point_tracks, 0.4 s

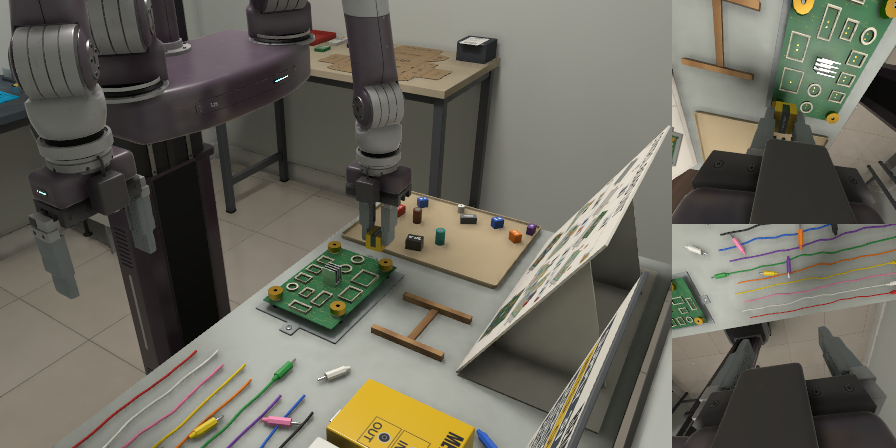R -257 42 668, 2 87 50, -57 42 -71, 94. L 71 16 999, 3 87 50, -85 -24 47, 27. Base. Camera 606, -2 -87 -50
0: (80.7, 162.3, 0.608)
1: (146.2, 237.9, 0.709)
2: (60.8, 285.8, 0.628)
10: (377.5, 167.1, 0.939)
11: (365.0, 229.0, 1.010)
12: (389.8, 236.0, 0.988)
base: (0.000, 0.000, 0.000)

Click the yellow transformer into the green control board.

0: (81.2, 162.5, 0.608)
1: (146.7, 238.0, 0.709)
2: (61.3, 285.9, 0.628)
10: (363.5, 195.2, 0.933)
11: (358.5, 257.8, 0.997)
12: (368.9, 261.3, 0.987)
